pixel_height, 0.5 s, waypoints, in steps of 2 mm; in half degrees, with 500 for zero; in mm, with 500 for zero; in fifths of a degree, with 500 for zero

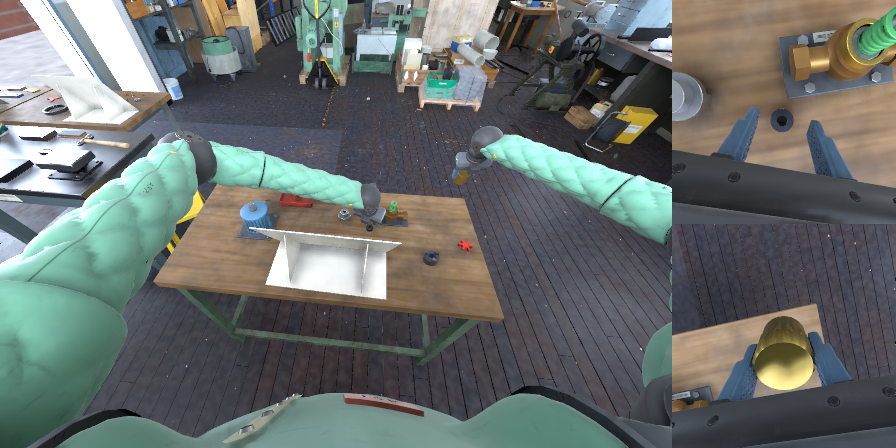R 504 609 779, 12 93 35, 99 -8 -11, 53. L 136 734 645, 18 93 33, 88 0 -47, 54. Head -3 49. Camera 1635, 0 76 65, 100 0 0

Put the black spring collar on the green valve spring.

R462174514500500500489 L369226434
